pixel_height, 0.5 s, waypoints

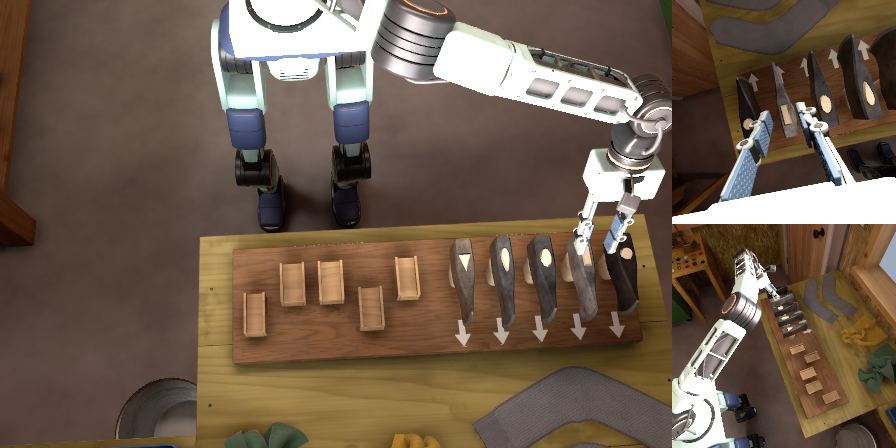R 441 1073 367, 2 92 -40, -100 1 -5, 39. Base. Camera 1262, 0 94 35, 100 0 0

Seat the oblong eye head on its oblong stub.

R601214229500500500500
